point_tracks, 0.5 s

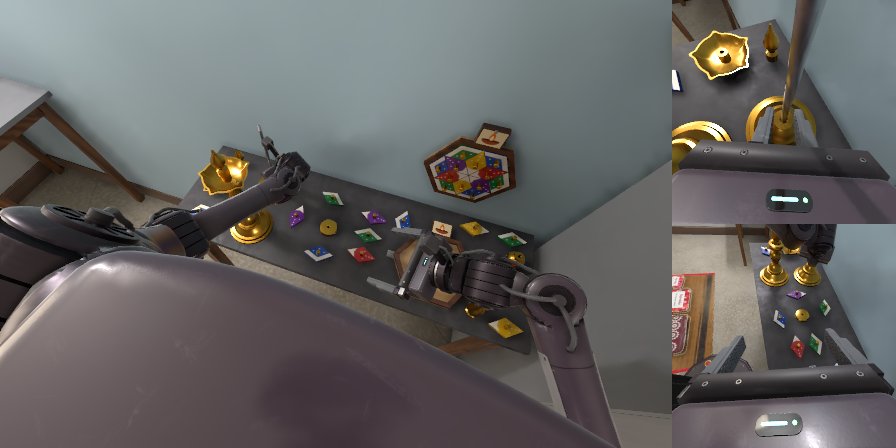R 106 68 600, -63 -11 77, 47 -84 26, 110. L -205 -169 927, -46 -11 88, 75 -58 32, 27. Base. Camera 817, 0 -48 -88
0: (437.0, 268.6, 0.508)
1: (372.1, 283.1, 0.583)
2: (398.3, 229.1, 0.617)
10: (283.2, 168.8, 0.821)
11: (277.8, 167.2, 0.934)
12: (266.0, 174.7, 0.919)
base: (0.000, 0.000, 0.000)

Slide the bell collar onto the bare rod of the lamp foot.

0: (458.4, 274.9, 0.530)
1: (398.0, 271.9, 0.618)
2: (421.2, 240.5, 0.639)
10: (283.1, 168.8, 0.822)
11: (279.9, 165.9, 0.938)
12: (263.8, 176.1, 0.917)
